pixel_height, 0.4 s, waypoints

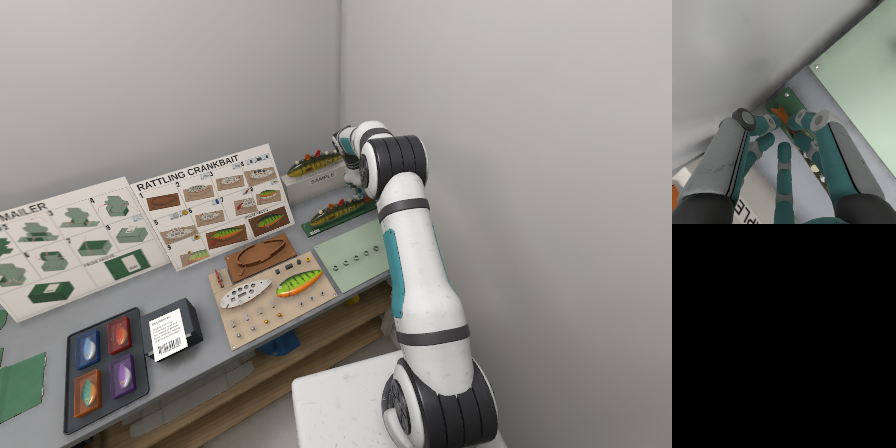R 108 725 792, 30 94 17, -86 34 -38, 25, tips 0 -21 147, 20 -6 146, 12 17 146, -12 17 146, -19 -6 147. Base. Camera 814, 0 76 65, 100 0 0

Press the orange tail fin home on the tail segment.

R364189088500500500506t500540488i507501509m505508509r497508509l493504508 B500500500
